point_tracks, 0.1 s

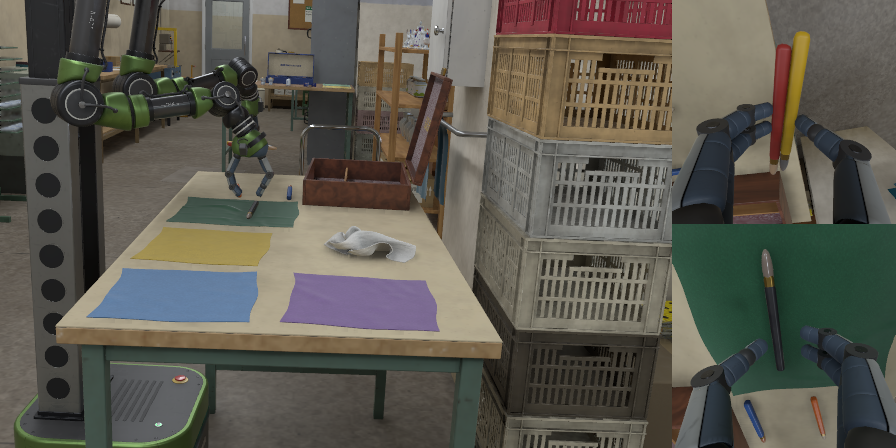R -221 -86 1847, -5 97 24, -100 -5 0, 36, tips 0 -27 146, 12 26 147, -12 26 147. L -279 -264 2352, -5 97 25, 27 -23 94, 24, tips 0 21 145, 12 -20 146, -12 -20 146. Base. Camera 1286, 5 -97 -25
0: (249.0, 141.9, 1.818)
1: (258.8, 189.6, 1.847)
2: (236.9, 188.4, 1.847)
3: (0.000, -0.027, 0.146)
4: (0.012, 0.026, 0.147)
5: (-0.012, 0.026, 0.147)
10: (249.6, 103.9, 2.322)
11: (251.4, 140.5, 2.372)
12: (246.3, 142.1, 2.332)
13: (0.000, 0.021, 0.145)
14: (0.012, -0.020, 0.146)
15: (-0.012, -0.020, 0.146)
base: (0.000, 0.000, 0.000)

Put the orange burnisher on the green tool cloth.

0: (246.6, 140.0, 1.850)
1: (256.4, 186.7, 1.881)
2: (234.9, 185.7, 1.879)
10: (249.6, 103.9, 2.322)
11: (250.5, 140.7, 2.365)
12: (247.2, 141.8, 2.339)
13: (0.000, 0.012, 0.143)
14: (0.012, -0.013, 0.144)
15: (-0.012, -0.012, 0.145)
